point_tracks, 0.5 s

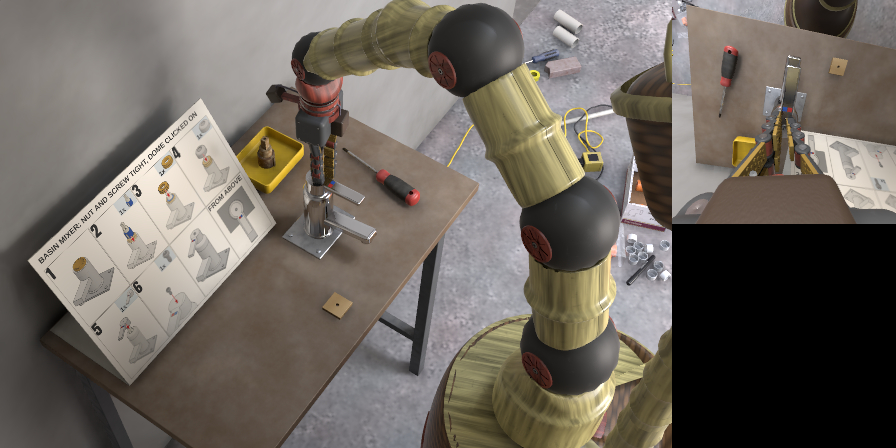R -27 -94 1687, 0 58 81, -38 75 -54, 7. Base. Camera 1493, 0 -58 -81
0: (318.8, 125.4, 1.589)
1: (322.7, 164.8, 1.694)
2: (316.8, 175.8, 1.679)
base: (0.000, 0.000, 0.000)

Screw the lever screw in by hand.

0: (318.9, 124.2, 1.587)
1: (323.7, 162.0, 1.694)
2: (316.1, 176.4, 1.675)
